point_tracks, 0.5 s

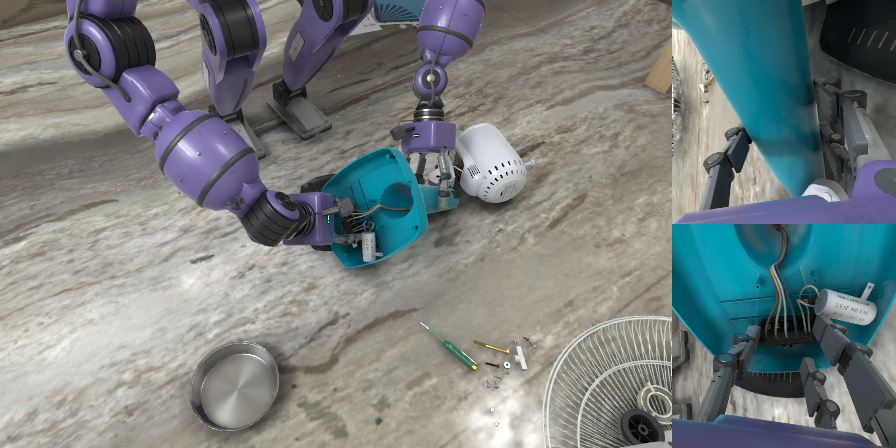R 12 -7 893, 45 1 89, 4 100 -2, 55. L 197 -52 948, 0 99 11, -64 -8 76, 68. Camera 778, -1 -63 -78
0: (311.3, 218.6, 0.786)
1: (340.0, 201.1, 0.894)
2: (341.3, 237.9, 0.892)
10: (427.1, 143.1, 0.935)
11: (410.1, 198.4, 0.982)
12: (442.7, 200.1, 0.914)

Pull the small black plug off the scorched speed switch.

0: (308.6, 198.1, 0.787)
1: (339.7, 188.9, 0.895)
2: (339.3, 221.3, 0.890)
10: (426.8, 142.8, 0.935)
11: (413.6, 198.3, 0.976)
12: (439.2, 199.6, 0.922)
